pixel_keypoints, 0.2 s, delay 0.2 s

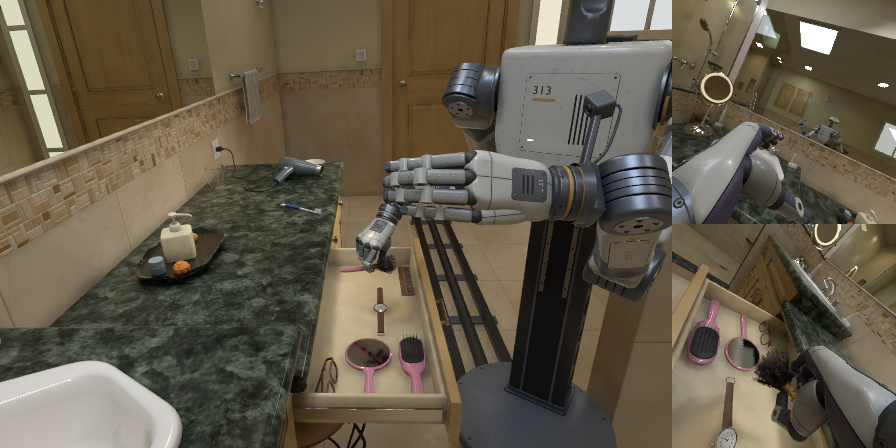R 97 125 1124, -14 94 30, -56 17 -81, 4, tips 18 33 106, 18 60 108, 6 45 63, -10 43 56, -22 42 51. L 106 -51 518, -72 3 70, 69 11 71, 96, tips 15 12 123, 21 -106 124, 4 -106 125, -13 -107 122, -28 -104 102. Base. Camera 713, -5 -92 -39

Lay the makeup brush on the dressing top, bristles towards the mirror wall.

R536492484534555486529556494t500507497i502491496m500500500r500500500l501499501 L685418500 B500500500
